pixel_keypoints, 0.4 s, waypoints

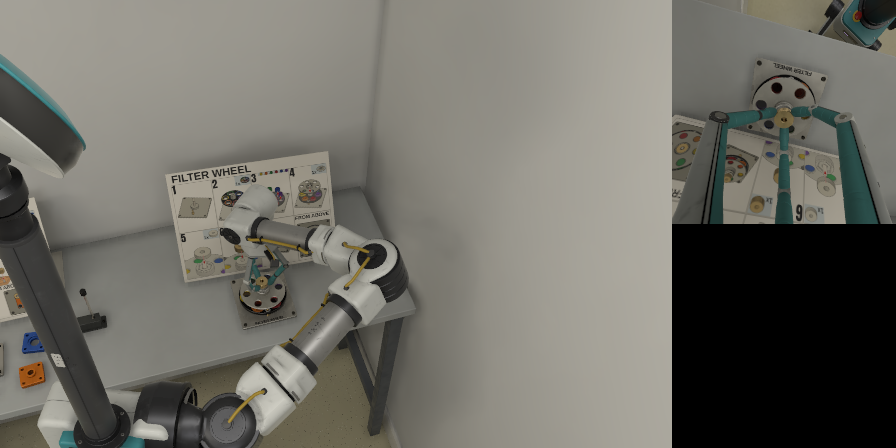R -189 146 1765, -4 64 77, -100 -1 -4, 24, tips 0 -19 199, 16 9 199, -16 9 199. Base. Camera 1531, 4 -64 -76

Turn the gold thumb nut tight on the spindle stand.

R423541500427591495423578505t500508498i488495496m511494496 B500500500
